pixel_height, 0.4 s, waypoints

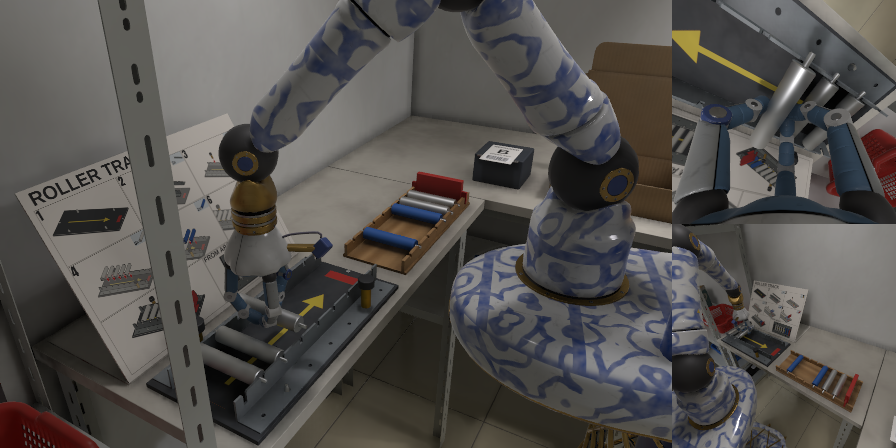R -115 493 661, 0 100 0, -52 0 -85, 15, tips 0 -26 147, 9 7 142, -4 7 142. Base. Camera 562, -1 46 89, 100 2 0

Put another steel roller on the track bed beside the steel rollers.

R262321056501501503485t500529484i498483494m503480493 B500500500
